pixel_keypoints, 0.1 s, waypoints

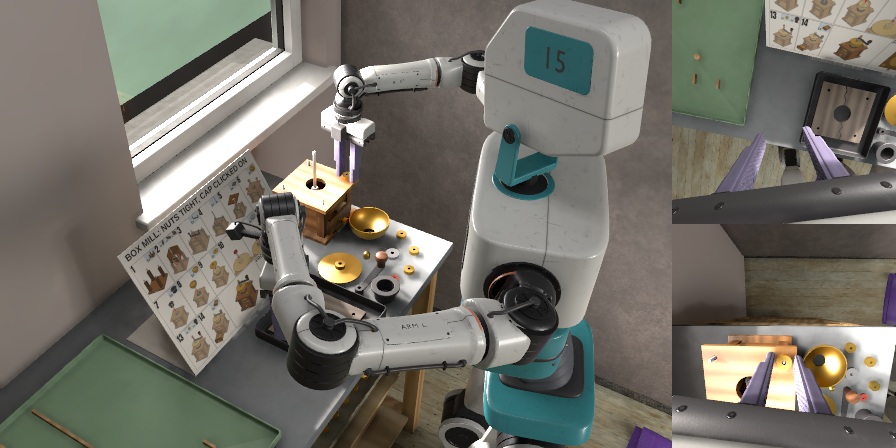R 28 -125 1816, 0 76 65, 78 41 -48, 31. L -93 177 1359, 0 76 65, 19 -64 75, 61. Base. Camera 1215, 0 -76 -65

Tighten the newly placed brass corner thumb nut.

R511363500500420497519427502 L446571500454617500444664500 B500500501
